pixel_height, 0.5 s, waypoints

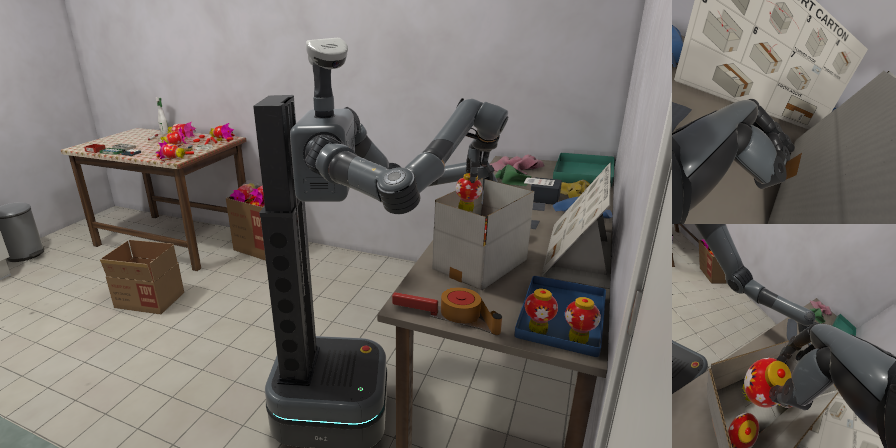R 388 494 1442, -10 99 2, 20 0 98, 22, tips 16 18 123, 26 69 125, 6 45 64, -13 42 57. L 567 725 1610, -33 43 -84, -94 -23 25, 0, tips 23 -44 81, 24 -47 124, 6 -44 75, -13 -41 67. Base. Camera 820, -2 40 91, 100 5 0

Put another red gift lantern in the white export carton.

R463218179501481502485t506527493i498474491m500500500r500499500 L507219095t500499500i500501500m500500500r500500501 B500500500
